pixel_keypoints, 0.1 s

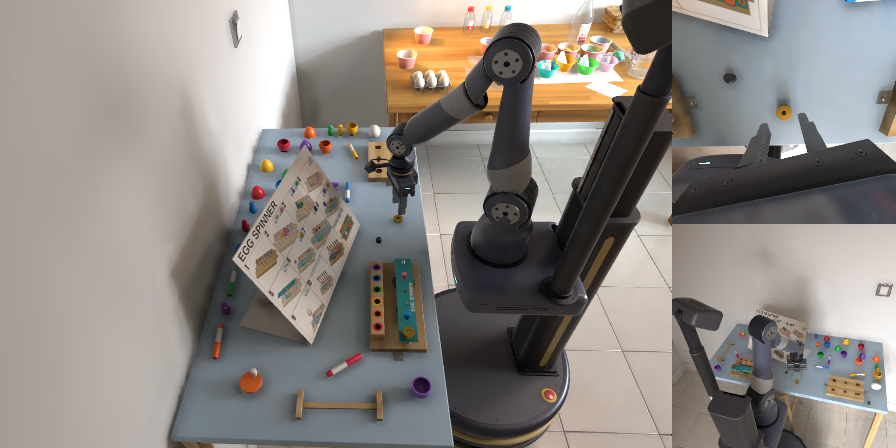R 183 -56 1319, 5 72 69, -22 -67 71, 42. Base. Camera 957, -5 -71 -70

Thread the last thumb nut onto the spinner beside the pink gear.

R564423503566482503557462502 B500500500
